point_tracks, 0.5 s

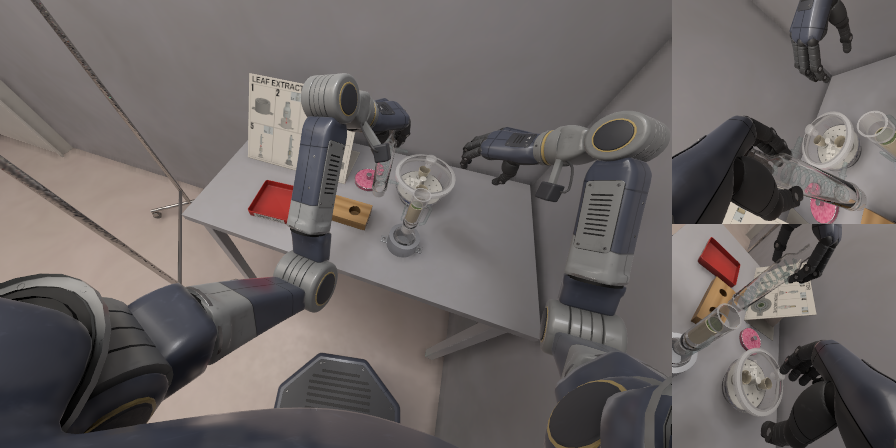R 334 -120 580, 12 26 96, -76 -59 25, 60, tips 15 9 125, 21 85 125, 4 84 126, -12 85 121, -28 87 109. L 118 -178 577, 10 27 96, -85 52 -5, 33, tips 16 -21 124, 21 -70 126, 4 -69 126, -12 -63 121, -28 -65 109. Base. Camera 704, 0 -56 -83
0: (508.9, 140.6, 0.465)
1: (496.6, 180.2, 0.569)
2: (464.9, 161.3, 0.590)
3: (0.015, 0.009, 0.125)
4: (0.021, 0.085, 0.125)
5: (0.004, 0.084, 0.126)
6: (-0.012, 0.085, 0.121)
7: (-0.028, 0.087, 0.109)
10: (392.6, 108.7, 0.462)
11: (376.7, 151.2, 0.575)
12: (396.3, 139.6, 0.578)
13: (0.016, -0.021, 0.124)
14: (0.021, -0.070, 0.126)
15: (0.004, -0.069, 0.126)
16: (-0.012, -0.063, 0.121)
17: (-0.028, -0.065, 0.109)
base: (0.000, 0.000, 0.000)

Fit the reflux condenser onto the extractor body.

0: (509.0, 140.6, 0.465)
1: (496.8, 180.2, 0.569)
2: (464.9, 161.3, 0.590)
4: (0.021, 0.085, 0.126)
10: (452.1, 70.2, 0.363)
11: (421.4, 129.2, 0.477)
12: (438.1, 119.3, 0.480)
13: (0.018, -0.048, 0.116)
14: (0.020, -0.053, 0.122)
15: (0.005, -0.059, 0.123)
